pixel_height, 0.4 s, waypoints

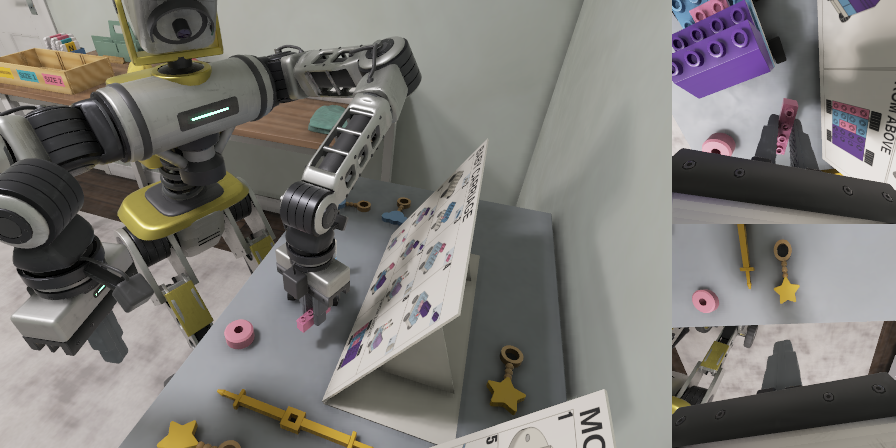R -259 403 284, 0 100 0, -17 0 -99, 0. L -35 514 434, 0 100 0, 74 0 -67, 15. Base. Camera 574, 0 61 80, 100 0 0

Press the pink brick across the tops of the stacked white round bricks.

R165322162520536500500 L319274118500550500486 B500500500
